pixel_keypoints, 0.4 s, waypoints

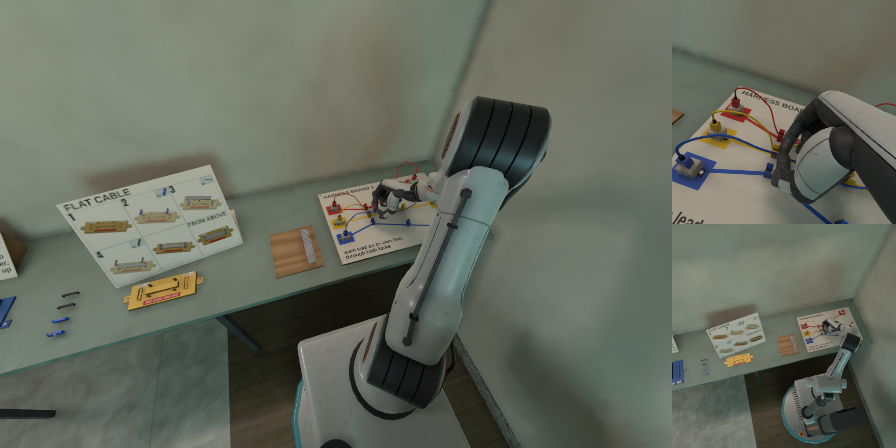R 155 -47 955, -38 64 67, -26 -77 59, 0, tips 25 55 155, 27 73 157, 9 62 105, -14 57 94, -30 55 84. Base. Camera 1580, 0 -62 -78

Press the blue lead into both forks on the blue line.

R554455506542492511540487511t500503499i500498499m500500500r500500500l500500500 B500500500
